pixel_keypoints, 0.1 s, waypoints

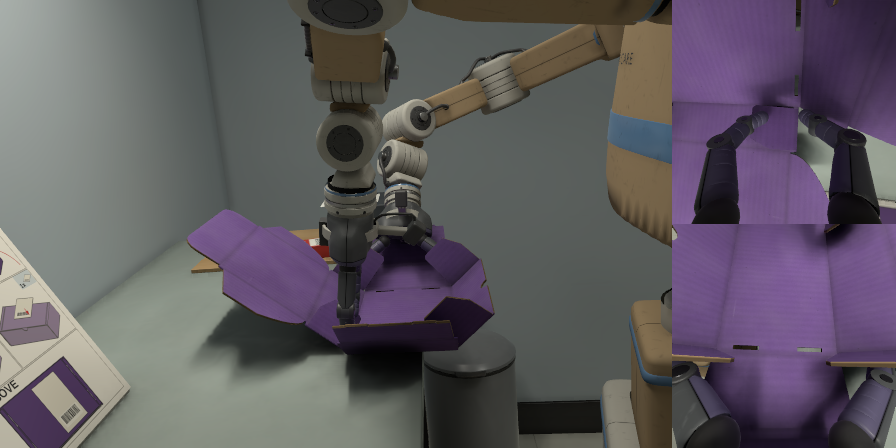R 103 105 970, -4 89 -46, -99 4 16, 126, tips 0 -100 127, 0 100 130. L 18 118 792, 1 92 40, -12 39 -91, 35, tips 0 26 146, 0 -26 147. Base. Camera 344, -11 -96 -24

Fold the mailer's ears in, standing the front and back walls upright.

R565497499614600499519603499t500498499i500503498 L540496533535631548536620507t500489496i500515495 B500501500
